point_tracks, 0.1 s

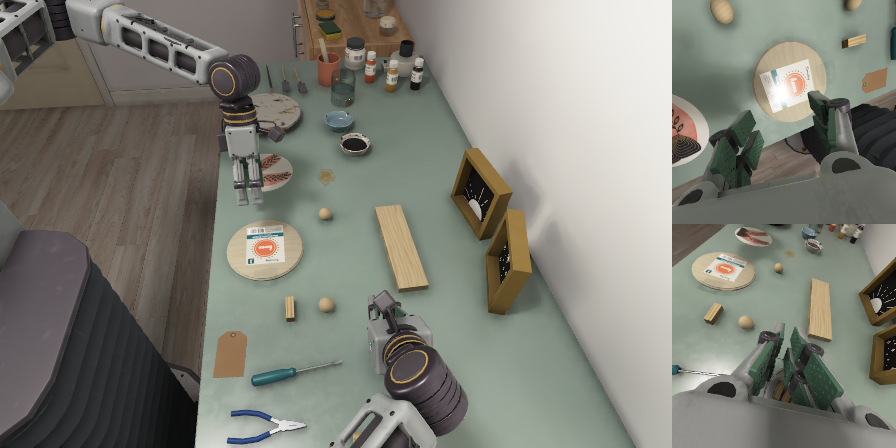R 76 149 699, -12 -18 98, 99 -9 10, 12. L -182 -74 884, 2 86 52, 13 51 -85, 70. Camera 745, 2 -66 -75
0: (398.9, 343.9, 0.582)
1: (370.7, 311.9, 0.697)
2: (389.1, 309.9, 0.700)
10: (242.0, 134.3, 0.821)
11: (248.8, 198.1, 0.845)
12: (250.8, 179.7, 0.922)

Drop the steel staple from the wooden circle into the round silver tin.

0: (426.6, 361.4, 0.570)
1: (394.3, 327.5, 0.686)
2: (411.0, 325.5, 0.689)
10: (242.1, 134.3, 0.822)
11: (248.9, 198.2, 0.846)
12: (250.8, 179.7, 0.922)
